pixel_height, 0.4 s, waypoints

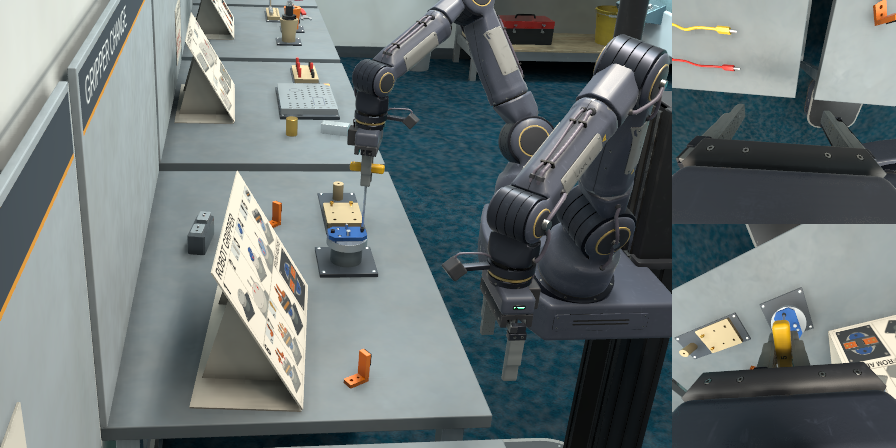R 99 711 1706, -1 100 0, -17 0 -99, 17. L 278 714 1072, 0 100 0, -11 0 99, 110. Base. Camera 921, 2 43 90, 100 -5 0

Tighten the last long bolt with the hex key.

R365180204500502500484 L497347207500500500500 B500500500
